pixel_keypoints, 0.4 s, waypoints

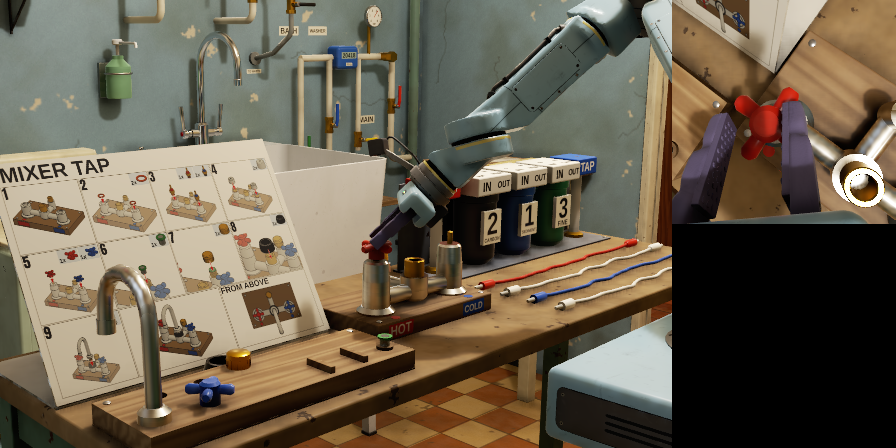R 62 14 1337, -71 68 16, 3 -20 98, 32. Base. Camera 399, 0 -98 -20

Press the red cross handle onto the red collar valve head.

R603414498542507496541495499 B500500500
